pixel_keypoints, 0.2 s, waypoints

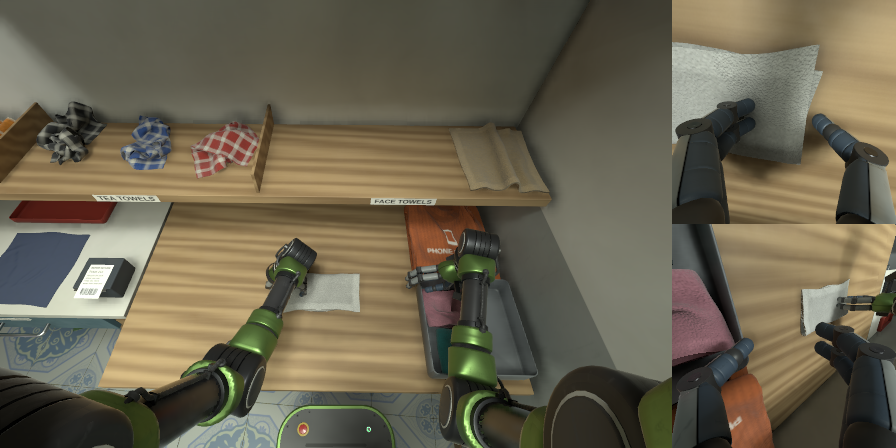R 244 178 892, -63 45 64, -78 -37 -51, 68, tips 0 -43 146, 12 42 147, -12 42 147. L -152 218 1009, 8 58 81, -100 4 7, 63, tips 0 40 146, 12 -40 147, -12 -40 147. Base. Head 0 54. Camera 968, 0 -58 -81

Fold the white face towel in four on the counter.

R619568500593597502572583497t500500500i500500500m500500500 L447573503445598502465597503t500493500i500507500m500507500 B500500500 E504500
